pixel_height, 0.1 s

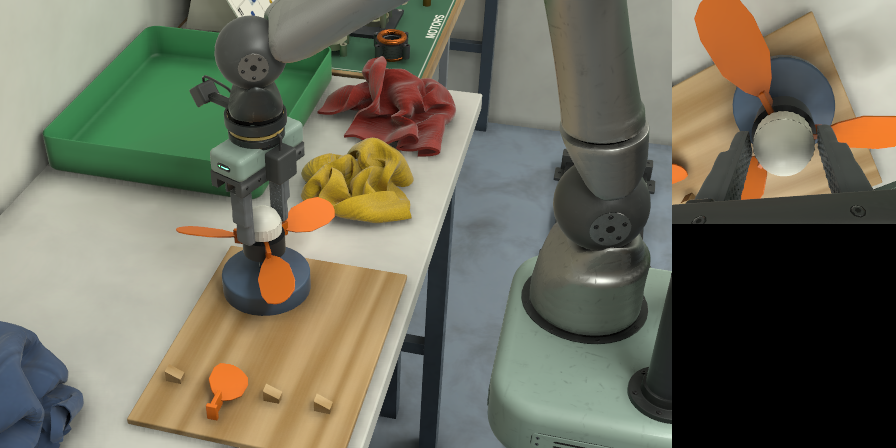R -97 706 968, 0 100 0, 61 0 79, 50. Camera 816, -1 59 81, 100 1 0

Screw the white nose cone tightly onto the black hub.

R262220111500500500500
